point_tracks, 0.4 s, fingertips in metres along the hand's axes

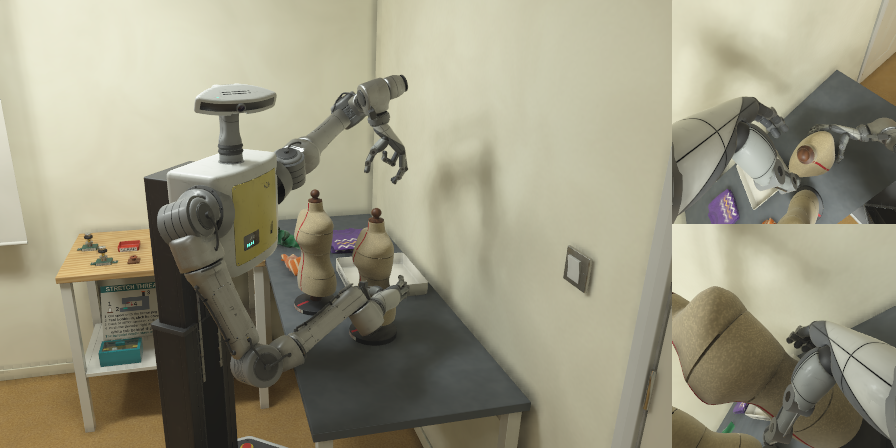R 131 183 1813, -28 -26 92, 96 -9 26, 104, tips 7 -22 127, 25 125 128, 6 125 128, -12 125 124. L 135 -148 1722, -35 89 29, -93 -31 -18, 69, tips 12 -8 134, 26 -94 135, 7 -93 135, -11 -44 71. Base. Camera 985, 0 -94 -34
0: (391.4, 296.2, 1.702)
1: (358.3, 284.0, 1.796)
2: (395.7, 279.3, 1.829)
3 thumb: (0.007, -0.022, 0.127)
4 index: (0.025, 0.125, 0.128)
5 middle: (0.006, 0.125, 0.128)
6 ring: (-0.012, 0.125, 0.124)
10: (395.9, 134.9, 1.687)
11: (366.5, 167.9, 1.714)
12: (394.3, 177.7, 1.730)
13 thumb: (0.012, -0.008, 0.134)
14 index: (0.026, -0.094, 0.135)
15 middle: (0.007, -0.093, 0.135)
16 ring: (-0.011, -0.044, 0.071)
base: (0.000, 0.000, 0.000)

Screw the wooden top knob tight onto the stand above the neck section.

0: (402.3, 307.2, 1.626)
1: (367.1, 293.9, 1.720)
2: (406.0, 288.8, 1.753)
3 thumb: (0.007, -0.022, 0.126)
6 ring: (-0.011, 0.125, 0.124)
10: (396.5, 133.3, 1.684)
11: (366.9, 166.4, 1.710)
12: (394.7, 176.2, 1.727)
13 thumb: (0.011, -0.008, 0.134)
16 ring: (-0.011, -0.044, 0.070)
